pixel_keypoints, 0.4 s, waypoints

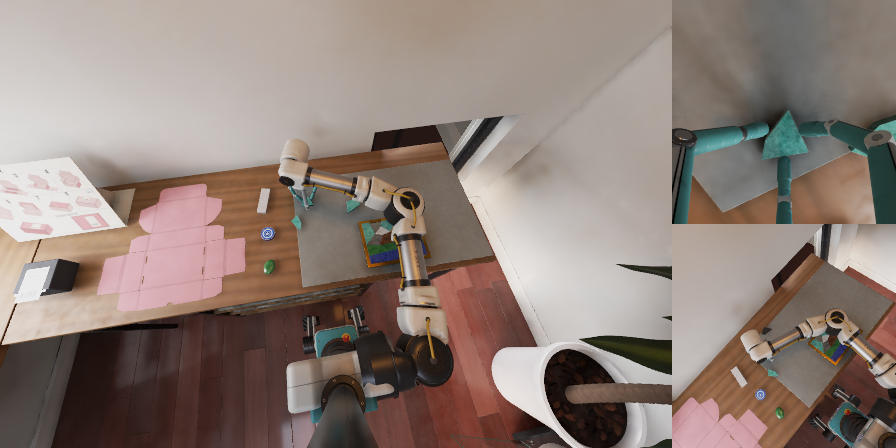R -126 -100 965, 0 40 92, -76 59 -26, 37, tips 0 -25 199, 21 12 199, -22 13 199. Base. Camera 1724, 0 -40 -92

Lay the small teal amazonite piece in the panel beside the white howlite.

R466442503473462500467468506t500520494i478487492m523487492 B500500500
